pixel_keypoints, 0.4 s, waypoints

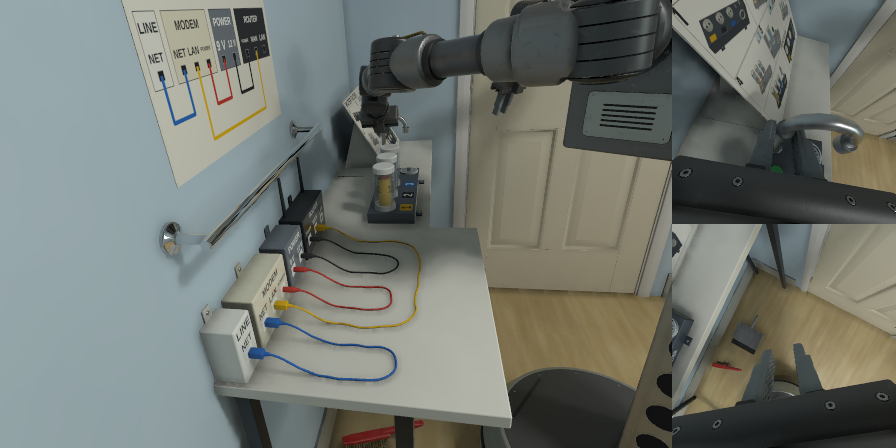R 536 -372 1339, -6 72 69, 87 -30 38, 24. L 153 -301 1328, 22 24 95, 97 1 -23, 21. Camera 528, -10 -89 -45

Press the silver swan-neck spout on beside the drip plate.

R675276500657331500667327500 L544339509552366510544366507
